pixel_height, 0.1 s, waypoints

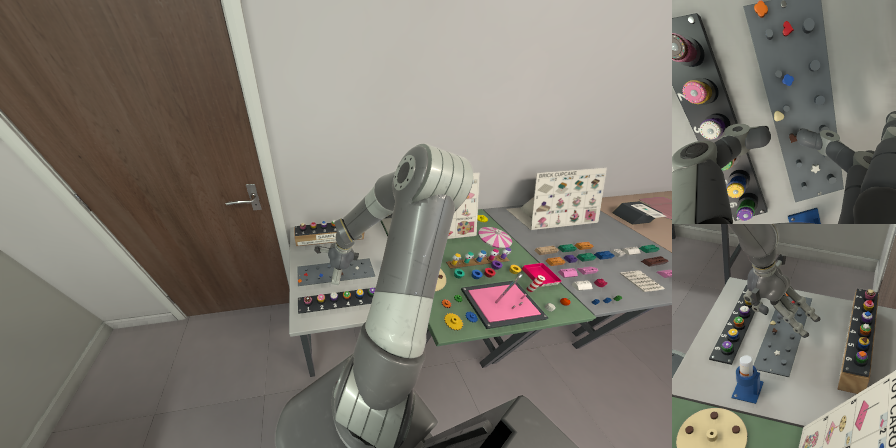R 0 775 581, -15 98 10, 13 -9 99, 31, tips 0 -28 158, 30 125 157, 0 26 160, -30 119 162. Camera 826, 0 66 75, 100 0 0

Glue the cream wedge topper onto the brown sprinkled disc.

R333274033501506501499t500500500i500500500m500500500r500503497
